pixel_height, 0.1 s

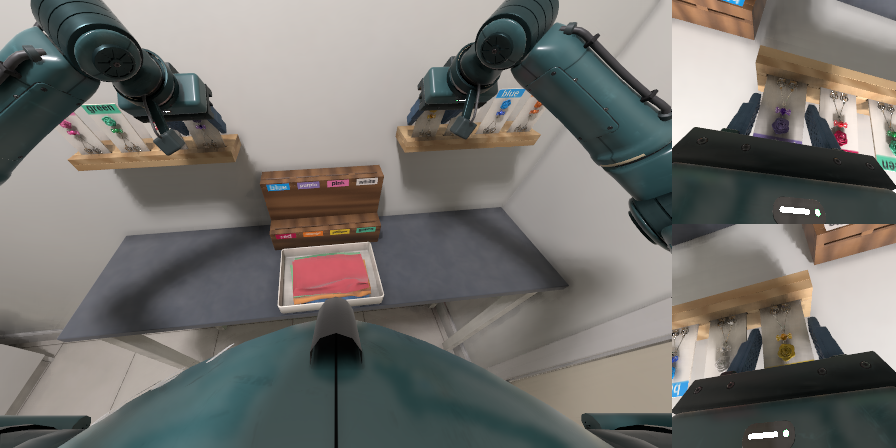R 195 200 482, -7 75 65, -100 0 -10, 63. L -260 197 432, -6 75 66, -99 1 -11, 61. Base. Head 0 48. Camera 545, 0 74 67, 100 0 0

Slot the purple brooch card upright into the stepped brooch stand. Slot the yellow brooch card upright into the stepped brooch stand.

R428117346 L201126349500500500500 B500500500 E500499
